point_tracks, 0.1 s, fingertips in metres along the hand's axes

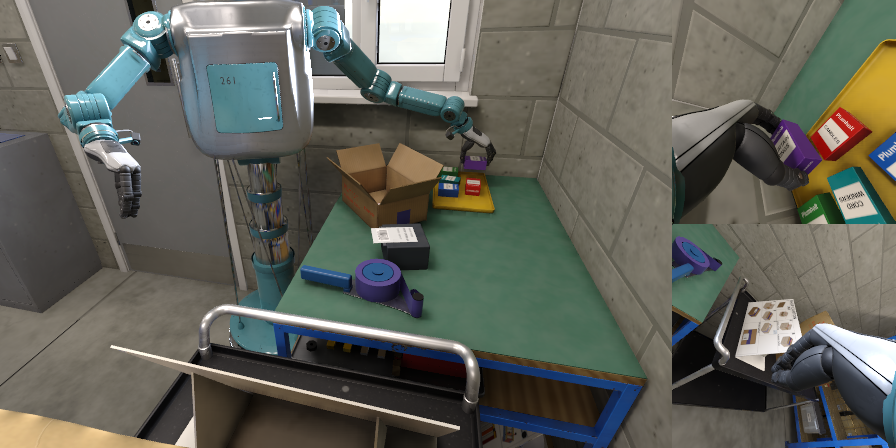R -401 -26 713, 3 99 16, 76 8 -65, 0, tips 15 41 124, 22 51 125, 5 50 125. L 515 -234 1364, 9 70 71, -97 -10 23, 71, tips 15 -5 125, 21 -91 126, 4 -90 126. Base. Camera 1409, -3 -87 -49
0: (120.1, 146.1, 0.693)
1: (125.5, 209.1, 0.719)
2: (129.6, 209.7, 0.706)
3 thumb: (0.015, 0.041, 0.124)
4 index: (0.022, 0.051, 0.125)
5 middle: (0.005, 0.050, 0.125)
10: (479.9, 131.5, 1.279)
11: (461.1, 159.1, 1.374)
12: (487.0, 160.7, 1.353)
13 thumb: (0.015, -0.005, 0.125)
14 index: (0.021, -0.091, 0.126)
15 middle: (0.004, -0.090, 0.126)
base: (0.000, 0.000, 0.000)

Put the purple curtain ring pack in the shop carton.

0: (120.1, 146.2, 0.693)
1: (125.5, 209.2, 0.719)
2: (129.6, 209.8, 0.706)
3 thumb: (0.015, 0.043, 0.124)
4 index: (0.021, 0.048, 0.124)
5 middle: (0.005, 0.049, 0.125)
10: (478.6, 125.3, 1.229)
11: (461.7, 153.8, 1.326)
12: (484.1, 155.5, 1.305)
13 thumb: (0.015, -0.019, 0.124)
14 index: (0.021, -0.085, 0.126)
15 middle: (0.004, -0.082, 0.125)
